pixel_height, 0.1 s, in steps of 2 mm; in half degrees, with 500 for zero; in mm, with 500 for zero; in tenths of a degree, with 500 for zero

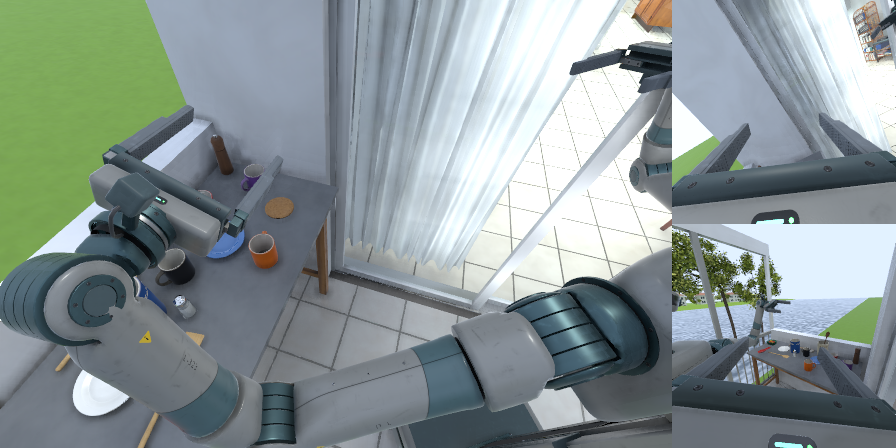R 538 267 598, -94 7 -34, -32 19 93, 128. L -146 257 360, 28 8 96, 87 39 -29, 128. Base. Camera 1693, 1 77 63, 100 -1 0

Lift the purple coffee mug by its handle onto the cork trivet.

R613069719500500500500 L228135723500500500500
